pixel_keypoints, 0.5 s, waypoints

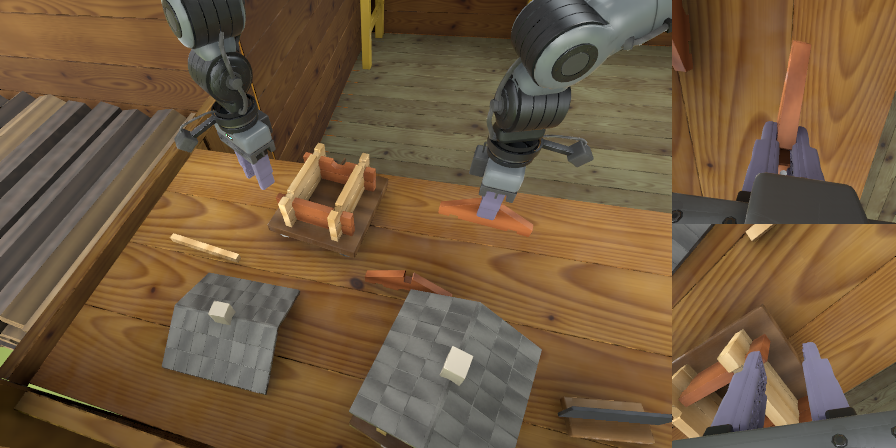R -143 -91 679, 9 59 80, -70 -53 47, 34. L 258 -29 620, 8 59 80, 39 -76 52, 14. Camera 621, -9 -59 -80

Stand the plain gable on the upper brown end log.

R356394508380482502384450512 L586348457580430459576443469
